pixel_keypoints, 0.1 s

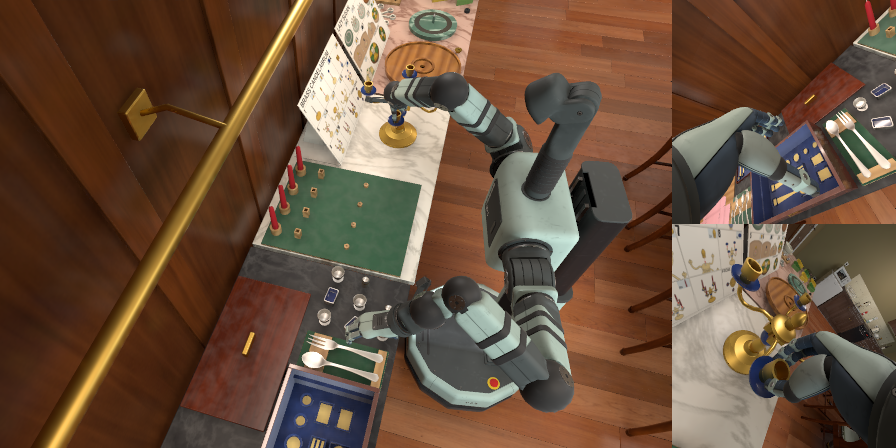R 208 -377 1604, 2 55 83, 38 -78 51, 22, tips 12 21 104, 21 55 105, 4 56 106, -9 35 47. L 82 242 1028, 2 56 83, 99 7 -7, 81, tips 13 10 103, 18 -89 104, 3 -89 105, -11 -90 102. Base. Camera 1344, -2 -56 -83

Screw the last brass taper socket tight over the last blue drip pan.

R562295500557340502561333497t505528489i497485495m500485494r500501499 L539629500559665500513659500 B500500500
